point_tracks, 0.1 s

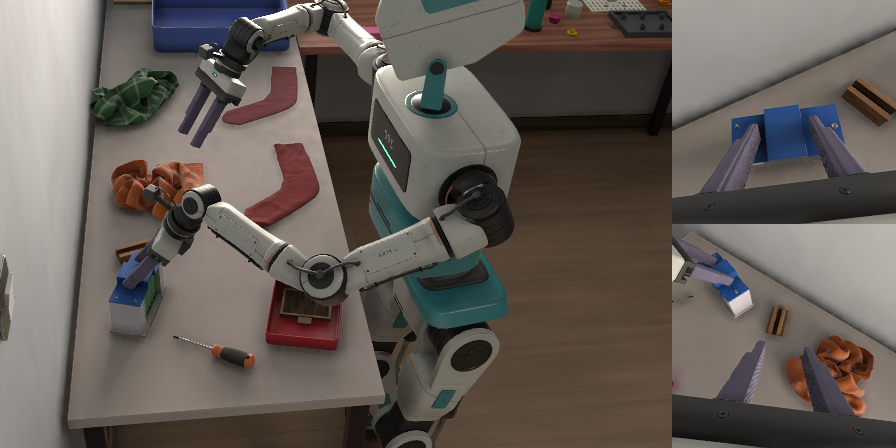R -327 -200 1962, -51 81 28, -56 -56 61, 50. L -422 98 1841, -62 55 56, 15 -62 77, 66. Base. Camera 1403, 7 -77 -64
0: (215.1, 88.6, 1.928)
1: (197.1, 142.0, 1.941)
2: (182.8, 126.6, 1.983)
10: (164.2, 239.0, 1.774)
11: (141.7, 256.2, 1.874)
12: (128.5, 283.2, 1.808)
base: (0.000, 0.000, 0.000)

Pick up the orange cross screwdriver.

0: (215.1, 88.6, 1.928)
1: (197.1, 142.0, 1.941)
2: (182.8, 126.5, 1.983)
10: (164.2, 238.5, 1.773)
11: (141.7, 255.9, 1.874)
12: (128.5, 282.8, 1.808)
